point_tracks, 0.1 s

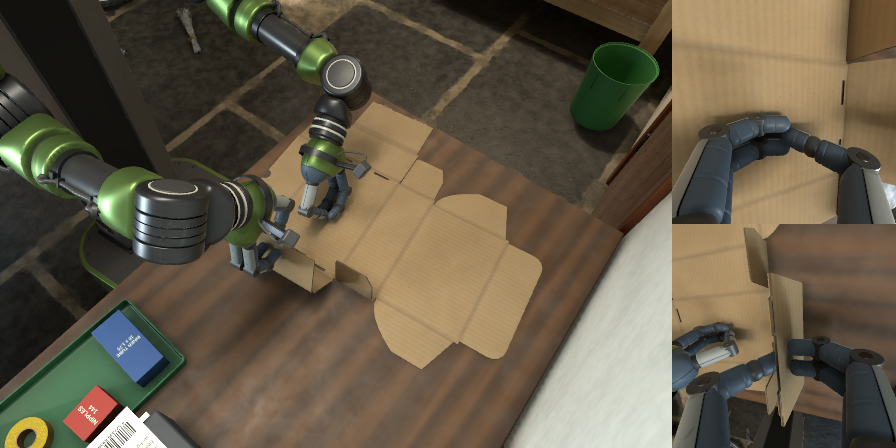R -90 33 724, 21 42 88, -50 82 -28, 3, tips 0 -8 128, 12 12 130, -12 12 129. L -18 -10 866, 2 84 54, -58 45 -68, 0, tips 0 7 127, 12 -3 130, -12 -1 125. Base. Camera 745, 1 -52 -86
0: (244.4, 209.0, 0.618)
1: (278.7, 238.7, 0.727)
2: (270.5, 251.7, 0.721)
3: (0.000, -0.008, 0.128)
4: (0.012, 0.012, 0.130)
5: (-0.012, 0.012, 0.129)
10: (322.2, 155.8, 0.801)
11: (321.3, 219.8, 0.859)
12: (328.0, 214.8, 0.873)
13: (0.000, 0.007, 0.127)
14: (0.012, -0.003, 0.130)
15: (-0.012, -0.001, 0.125)
base: (0.000, 0.000, 0.000)

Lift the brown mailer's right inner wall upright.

0: (260.9, 183.7, 0.627)
1: (289.4, 224.3, 0.732)
2: (282.1, 234.7, 0.725)
3: (0.000, 0.000, 0.122)
4: (0.012, 0.003, 0.126)
5: (-0.012, 0.005, 0.126)
10: (321.4, 160.2, 0.813)
11: (319.8, 223.5, 0.869)
12: (326.4, 218.7, 0.883)
15: (-0.012, -0.007, 0.131)
